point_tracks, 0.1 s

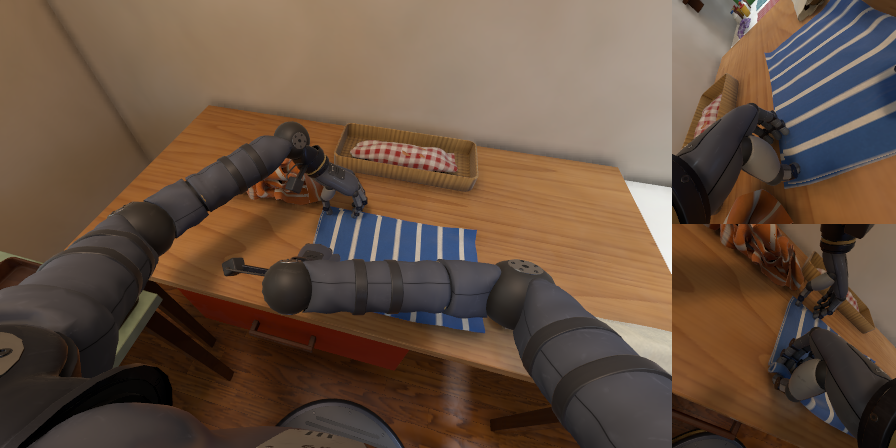R -51 116 610, 0 60 80, 25 -78 58, 14, tips 16 34 123, 21 63 125, 4 64 125, -13 60 122, -27 62 109. L 16 -31 724, 1 62 79, -100 -5 6, 46, tips 15 -15 125, 21 -76 126, 4 -77 126, -12 -75 122, -28 -77 109. Base. Head 15 52. Camera 1407, 0 -62 -79
0: (306.4, 248.1, 0.514)
1: (308.4, 285.6, 0.600)
2: (313.3, 271.1, 0.620)
3: (0.016, 0.034, 0.123)
4: (0.021, 0.063, 0.125)
5: (0.004, 0.064, 0.125)
6: (-0.013, 0.060, 0.122)
7: (-0.027, 0.062, 0.109)
10: (341.8, 174.5, 0.629)
11: (328.3, 209.9, 0.725)
12: (354.8, 211.2, 0.722)
13: (0.015, -0.015, 0.125)
14: (0.021, -0.076, 0.126)
15: (0.004, -0.077, 0.126)
16: (-0.012, -0.075, 0.122)
17: (-0.028, -0.077, 0.109)
base: (0.000, 0.000, 0.000)
head: (0.261, 0.907)

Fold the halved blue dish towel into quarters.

0: (306.4, 248.0, 0.515)
1: (308.7, 284.7, 0.603)
2: (313.0, 272.1, 0.620)
3: (0.016, 0.039, 0.122)
4: (0.021, 0.060, 0.124)
5: (0.004, 0.063, 0.125)
6: (-0.012, 0.060, 0.122)
7: (-0.028, 0.062, 0.109)
10: (341.3, 175.1, 0.631)
11: (328.0, 210.4, 0.727)
12: (354.3, 211.7, 0.724)
13: (0.015, -0.015, 0.124)
15: (0.004, -0.076, 0.126)
16: (-0.012, -0.076, 0.122)
